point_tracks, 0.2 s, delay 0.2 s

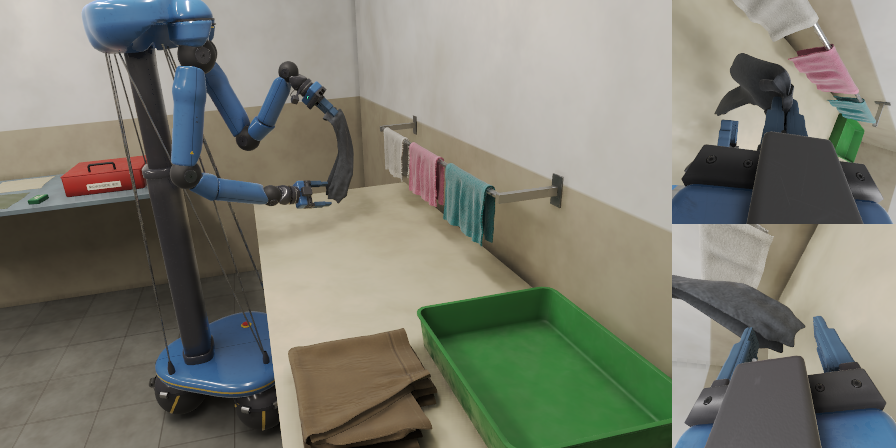R -39 -114 1876, 87 -6 48, 19 96 -23, 70. L -12 -414 1840, 74 67 10, 39 -30 -87, 7. Base. Camera 702, -7 -93 -36
0: (296.0, 193.9, 1.818)
1: (322.6, 182.0, 1.886)
2: (326.8, 204.2, 1.865)
10: (308.2, 90.2, 1.829)
11: (333.3, 110.7, 1.829)
12: (330.6, 114.3, 1.852)
base: (0.000, 0.000, 0.000)

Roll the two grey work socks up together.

0: (295.9, 194.2, 1.818)
1: (321.2, 183.4, 1.894)
2: (327.9, 203.1, 1.857)
10: (310.5, 90.8, 1.808)
11: (335.7, 111.9, 1.811)
12: (333.6, 114.6, 1.828)
